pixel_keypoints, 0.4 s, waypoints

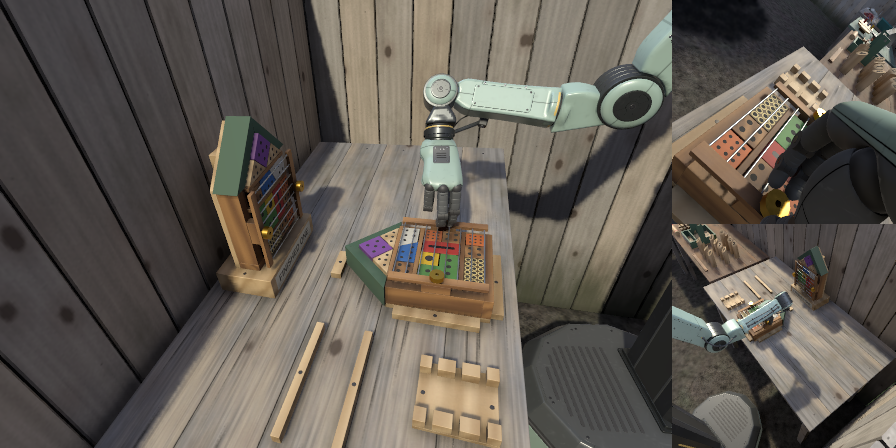R 245 -23 868, 8 80 60, -15 60 -78, 26, tips 19 34 149, 30 78 150, 8 78 150, -13 48 80. Base. Camera 637, -10 -80 -59

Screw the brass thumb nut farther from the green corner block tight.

R610415502606480493608490509t500505499i500496499m500496499r500500499 B500500500
